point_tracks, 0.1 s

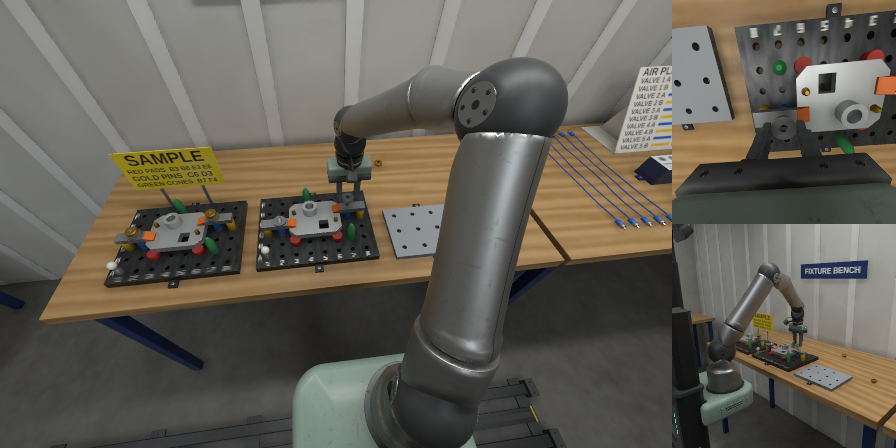R 34 -82 774, 0 63 78, -99 10 -8, 35. Base. Camera 666, 0 -63 -78
0: (348.2, 160.7, 0.680)
1: (356.2, 193.6, 0.776)
2: (337.3, 195.3, 0.772)
base: (0.000, 0.000, 0.000)

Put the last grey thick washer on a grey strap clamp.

0: (348.2, 162.6, 0.685)
1: (354.4, 195.3, 0.780)
2: (338.9, 196.7, 0.777)
